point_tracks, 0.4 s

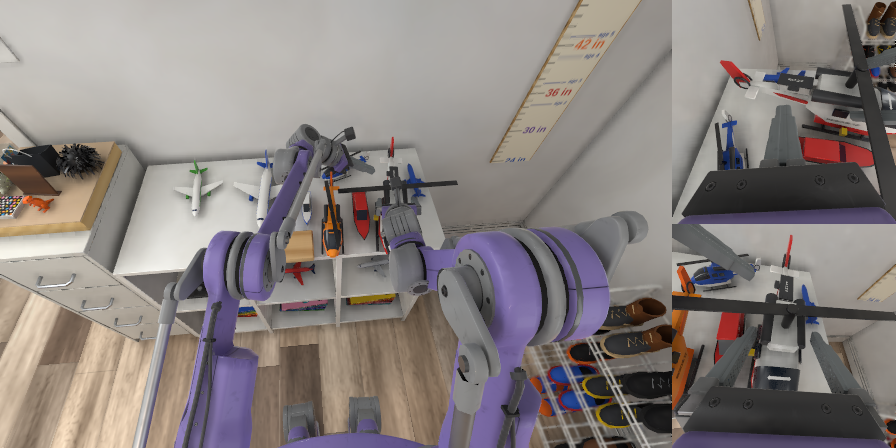R 168 -64 887, 13 -31 94, 99 -3 -14, 80. L 101 -161 941, 76 17 63, 26 80 -54, 0. Camera 815, 0 -56 -83
0: (397.9, 212.2, 0.774)
1: (377.2, 200.9, 0.894)
2: (413.6, 199.3, 0.879)
10: (338.6, 156.4, 0.865)
11: (370.2, 171.1, 0.935)
12: (368.0, 166.3, 0.946)

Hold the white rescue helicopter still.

0: (397.8, 212.1, 0.774)
1: (381.1, 200.7, 0.892)
2: (409.5, 199.4, 0.881)
10: (341.5, 158.2, 0.870)
11: (372.8, 172.7, 0.940)
12: (370.6, 167.9, 0.951)
